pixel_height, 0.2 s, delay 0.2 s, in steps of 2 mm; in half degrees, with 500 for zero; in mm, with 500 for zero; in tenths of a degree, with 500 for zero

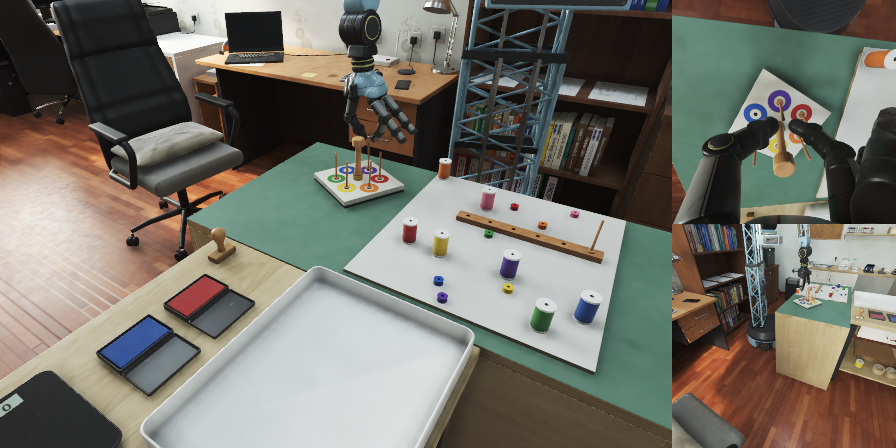R 84 472 1162, 10 99 -6, 84 -12 -53, 12, tips 0 -19 175, 30 122 159, 0 16 178, -30 118 163. Base. Camera 1390, -1 56 83, 100 2 0

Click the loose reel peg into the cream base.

R372133460500500500499t500500500i500503498m500500500r500507494 B500500500
